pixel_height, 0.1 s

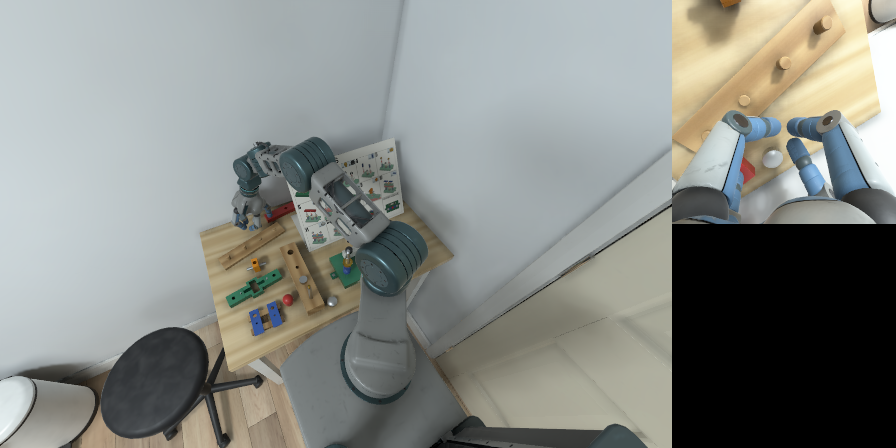R -324 742 582, -25 96 -8, -70 -12 70, 17, tips 0 -18 157, 18 0 157, 0 18 158, -93 0 157. Base. Head -28 52. Camera 794, 0 79 62, 100 0 0

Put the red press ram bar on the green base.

R246226052499500500499i500500500m500500500r504500502 B500500500 E501500
